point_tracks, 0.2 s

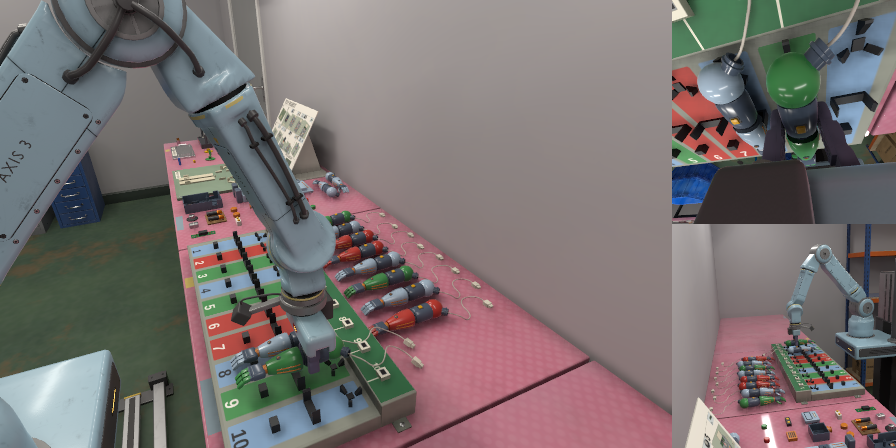R -49 201 620, 1 91 41, 40 38 -84, 31. Base. Camera 492, -3 -90 -44
0: (301.5, 285.2, 0.571)
1: (299.5, 338.6, 0.641)
2: (310.0, 359.2, 0.599)
base: (0.000, 0.000, 0.000)

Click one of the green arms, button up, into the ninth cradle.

0: (302.2, 295.3, 0.579)
1: (303.4, 353.1, 0.637)
2: (307.5, 361.3, 0.620)
